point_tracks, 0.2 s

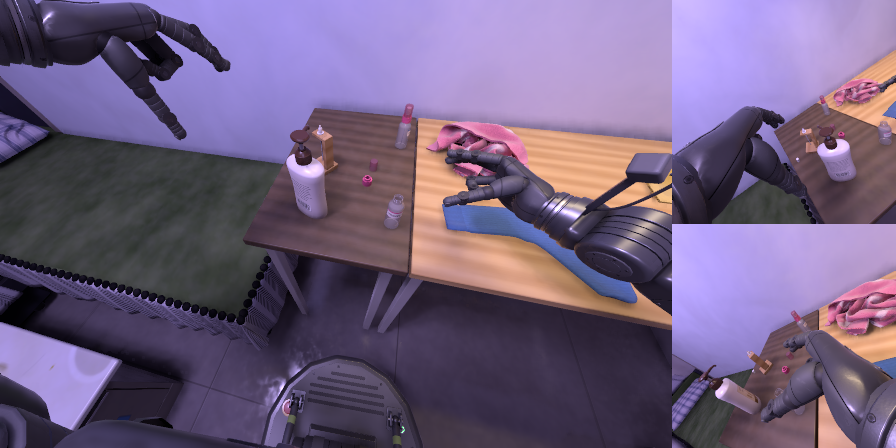R 206 -83 402, -91 -8 41, 32 -78 55, 96, tips 15 -12 123, 23 106 124, 6 106 125, -10 40 66, -21 39 60. L -193 -180 319, 40 33 85, -40 90 -16, 96, tips 15 12 123, 23 -106 124, 6 -106 125, -10 -40 66, -21 -39 60. Base. Camera 458, -3 -58 -81
0: (537.8, 176.3, 0.353)
1: (450.1, 199.9, 0.371)
2: (452.5, 156.1, 0.434)
3: (0.015, -0.012, 0.123)
4: (0.023, 0.106, 0.124)
5: (0.006, 0.106, 0.125)
6: (-0.010, 0.040, 0.066)
7: (-0.021, 0.039, 0.060)
10: (81.8, -8.0, 0.217)
11: (176.5, 128.9, 0.310)
12: (217.7, 61.6, 0.328)
13: (0.015, 0.012, 0.123)
14: (0.023, -0.106, 0.124)
15: (0.006, -0.106, 0.125)
16: (-0.010, -0.040, 0.066)
17: (-0.021, -0.039, 0.060)
base: (0.000, 0.000, 0.000)

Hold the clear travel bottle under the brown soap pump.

0: (537.8, 176.3, 0.354)
1: (450.2, 199.9, 0.371)
2: (452.6, 156.0, 0.434)
5: (0.005, 0.106, 0.125)
10: (127.4, -8.0, 0.225)
11: (202.2, 126.1, 0.319)
12: (245.0, 62.7, 0.337)
15: (0.005, -0.106, 0.125)
